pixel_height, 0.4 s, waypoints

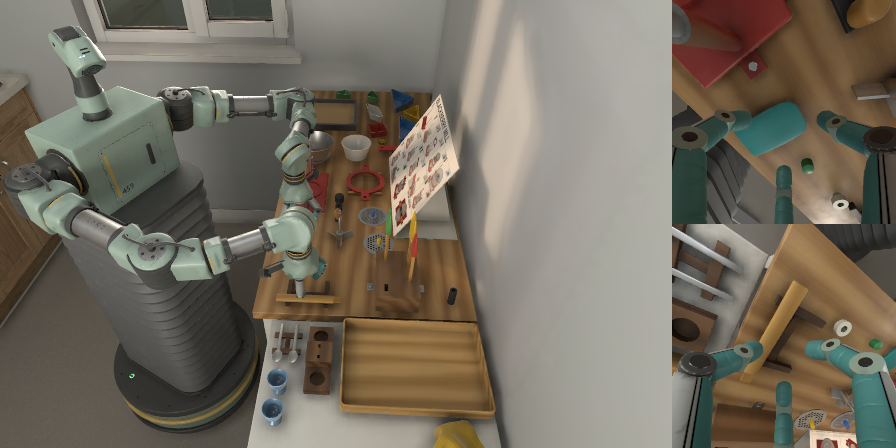R -86 877 750, 1 97 22, 5 -22 97, 49, tips 0 -32 147, 28 16 146, -28 16 147. L -119 910 1022, 0 100 0, 99 0 -14, 74, tips 0 45 147, 39 -22 147, -39 -22 147. Base. Camera 959, 0 67 74, 100 0 0

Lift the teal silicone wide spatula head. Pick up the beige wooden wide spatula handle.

R306293030518500499501t500500500i500500500m500500500 L298226014500499500501t500500500i500500500m499500500 B500500500
